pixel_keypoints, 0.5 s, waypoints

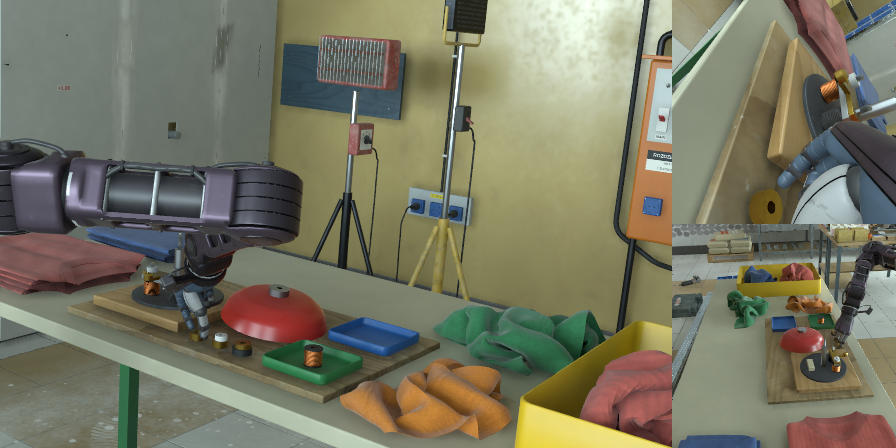R -225 168 1450, 13 93 34, -57 -21 80, 21, tips 13 16 104, 13 63 105, 6 37 62, -8 34 53, -18 33 49. Base. Camera 505, 7 -98 -20

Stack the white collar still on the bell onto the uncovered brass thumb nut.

R319483524340589519337578522t500500500i500500500m500500500r500500503l500500500 B500500500
